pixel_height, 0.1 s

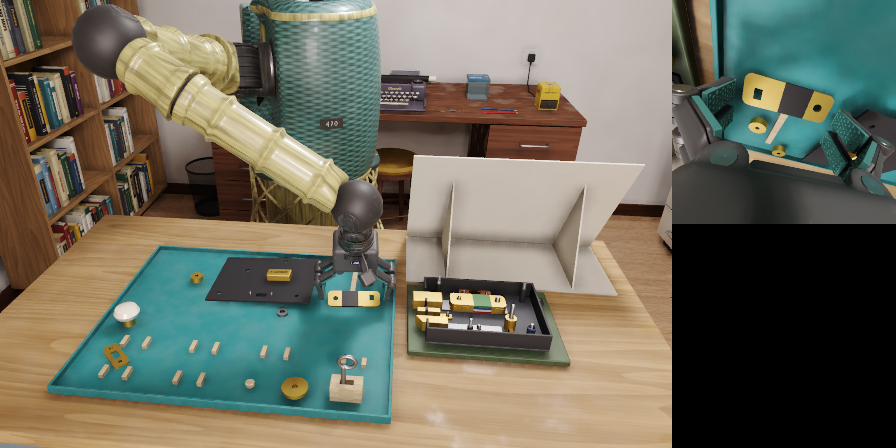R 33 616 869, 0 95 31, -100 -1 2, 112. Base. Camera 641, 0 48 88, 100 0 0

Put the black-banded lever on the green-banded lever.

R353291020500500500501 B500500500
